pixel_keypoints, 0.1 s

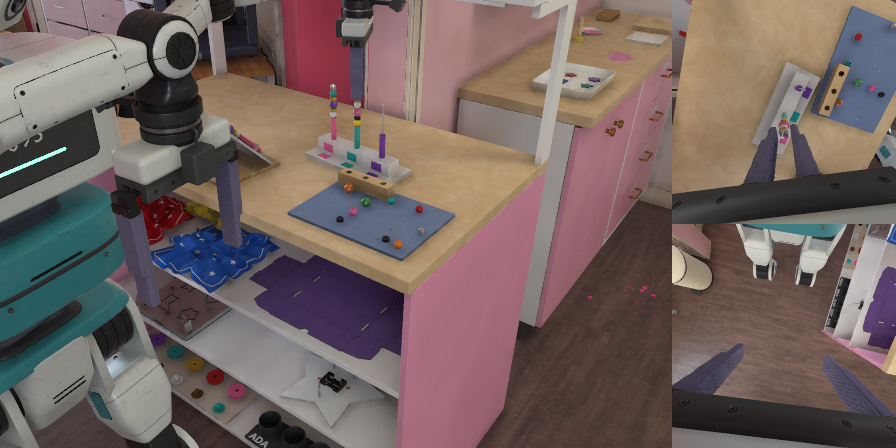R -169 47 749, 1 85 52, 55 -44 71, 128. L 48 -292 1400, 1 85 53, -19 52 -83, 21. Base. Camera 665, -1 -85 -52

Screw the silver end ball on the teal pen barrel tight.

R343422500 L521221500519306504522299496
